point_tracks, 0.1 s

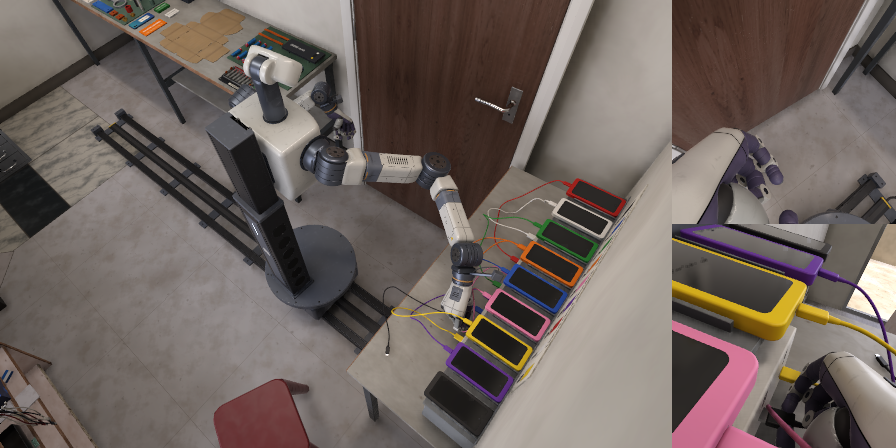R 395 301 1290, 38 72 58, -64 66 -40, 3, tips 15 36 106, 18 62 109, 6 45 63, -10 43 56, -22 41 51. L 36 -352 1803, 2 96 26, -81 17 -56, 14, tips 17 -26 106, 17 -67 108, 7 -43 74, -10 -40 66, -21 -39 60. Base. Camera 2104, -10 -54 -84
0: (456.7, 297.8, 1.220)
1: (467.1, 319.3, 1.295)
2: (463.2, 325.0, 1.286)
3: (0.015, 0.036, 0.106)
4: (0.018, 0.062, 0.109)
5: (0.006, 0.045, 0.063)
6: (-0.010, 0.043, 0.056)
7: (-0.022, 0.041, 0.051)
10: (343.1, 110.7, 1.771)
11: (340.2, 140.2, 1.793)
12: (346.6, 139.7, 1.813)
13: (0.017, -0.026, 0.106)
14: (0.017, -0.067, 0.108)
15: (0.007, -0.043, 0.074)
16: (-0.010, -0.040, 0.066)
17: (-0.021, -0.039, 0.060)
base: (0.000, 0.000, 0.000)

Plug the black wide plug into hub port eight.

0: (458.8, 297.2, 1.222)
1: (468.8, 319.3, 1.295)
2: (465.5, 324.3, 1.287)
3: (0.022, 0.063, 0.084)
4: (0.025, 0.030, 0.085)
6: (-0.011, 0.043, 0.056)
7: (-0.021, 0.041, 0.052)
10: (343.3, 110.8, 1.771)
11: (340.3, 140.3, 1.793)
12: (346.8, 139.8, 1.812)
13: (0.017, -0.026, 0.107)
15: (0.007, -0.043, 0.075)
17: (-0.021, -0.039, 0.059)
